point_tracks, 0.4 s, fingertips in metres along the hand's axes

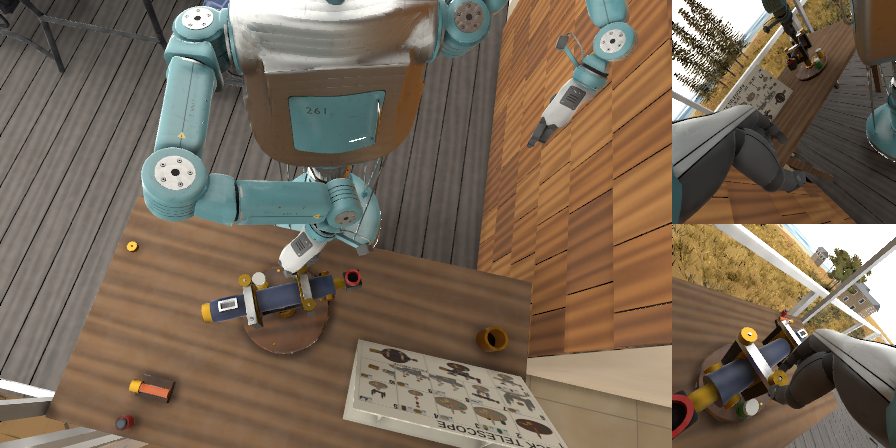R -75 94 908, -2 35 94, -84 50 -20, 12, tips 14 29 124, 15 66 125, 6 45 62. L 462 -209 958, -2 34 94, 56 -77 30, 33, tips 15 -14 124, 15 -80 125, 6 -44 74. Base. Camera 1122, 2 -34 -94
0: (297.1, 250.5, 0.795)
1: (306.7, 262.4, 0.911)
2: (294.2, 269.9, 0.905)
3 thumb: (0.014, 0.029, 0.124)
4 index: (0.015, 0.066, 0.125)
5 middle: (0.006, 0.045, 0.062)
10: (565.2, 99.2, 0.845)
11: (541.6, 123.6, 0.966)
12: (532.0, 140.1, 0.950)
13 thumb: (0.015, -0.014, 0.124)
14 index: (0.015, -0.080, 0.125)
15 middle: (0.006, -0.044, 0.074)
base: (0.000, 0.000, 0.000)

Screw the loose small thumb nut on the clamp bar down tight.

0: (296.6, 250.3, 0.796)
1: (307.8, 262.8, 0.911)
2: (292.3, 269.2, 0.905)
3 thumb: (0.014, 0.026, 0.124)
4 index: (0.015, 0.068, 0.125)
10: (564.9, 99.0, 0.845)
11: (541.4, 123.5, 0.966)
12: (531.7, 140.0, 0.950)
14 index: (0.016, -0.080, 0.125)
